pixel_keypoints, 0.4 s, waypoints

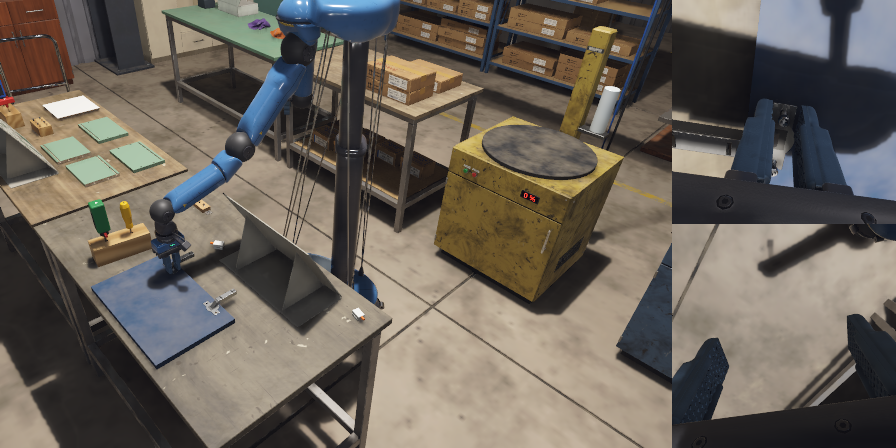R -247 -592 2591, -4 81 59, 0 59 -81, 94. L -541 143 1684, -4 81 58, -72 38 -58, 20. Base. Camera 1166, 4 -81 -59

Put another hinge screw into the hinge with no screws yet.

R451292500 L330509493330555494341548494 B500500500
